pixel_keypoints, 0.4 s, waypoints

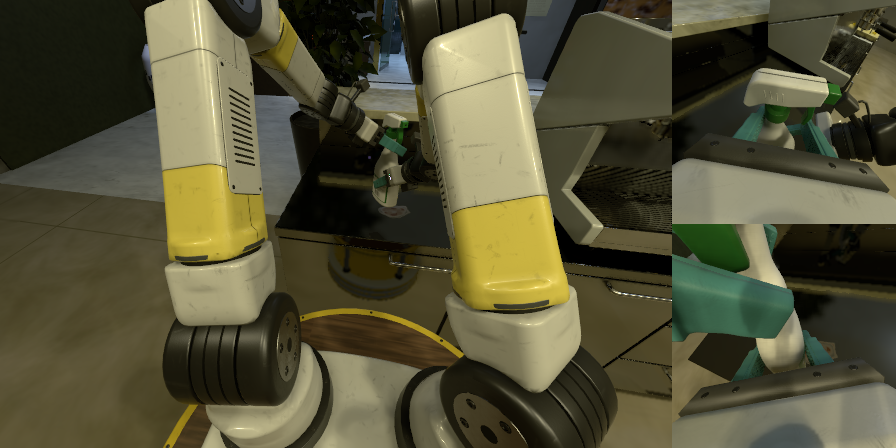R 158 -130 844, -27 4 96, 94 -22 27, 57. L 165 -220 763, 79 25 57, 34 60 -73, 59. Camera 592, 0 -77 -64

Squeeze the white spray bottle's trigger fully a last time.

R569423499540439501559433497 L526354500562388510553376490
